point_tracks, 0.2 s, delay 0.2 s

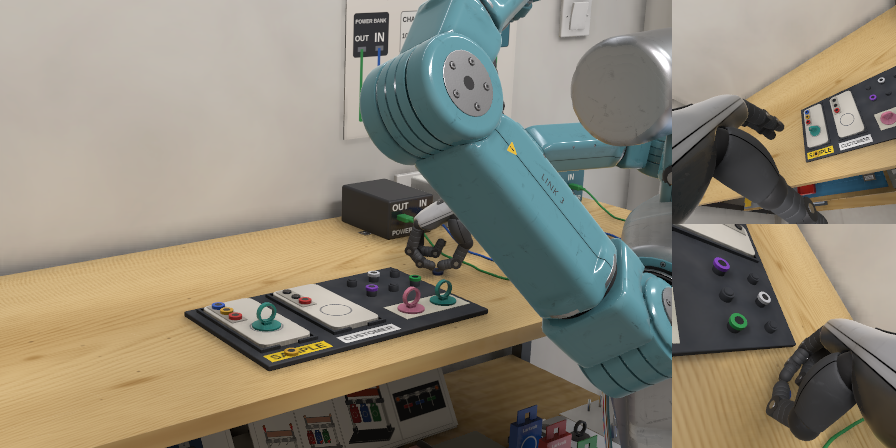R 155 74 1620, -2 96 28, -97 -9 24, 0, tips 18 39 106, 19 56 108, 6 44 74. L 125 -119 1164, -2 96 28, 86 16 -49, 96, tips 15 12 123, 21 -106 124, 4 -106 125. Base. Camera 1373, 2 -96 -28
0: (439.1, 195.6, 1.587)
1: (442.0, 271.6, 1.617)
2: (429.1, 270.3, 1.622)
3: (0.018, 0.039, 0.106)
4: (0.019, 0.056, 0.108)
5: (0.006, 0.044, 0.074)
10: (453.0, 5.1, 1.131)
11: (496.7, 121.1, 1.135)
12: (401.4, 110.0, 1.192)
13: (0.015, 0.012, 0.123)
14: (0.021, -0.106, 0.124)
15: (0.004, -0.106, 0.125)
base: (0.000, 0.000, 0.000)

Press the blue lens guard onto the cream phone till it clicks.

0: (440.2, 186.6, 1.593)
1: (447.4, 262.5, 1.624)
2: (425.9, 261.2, 1.628)
3: (0.017, 0.028, 0.107)
4: (0.017, 0.066, 0.108)
5: (0.006, 0.044, 0.075)
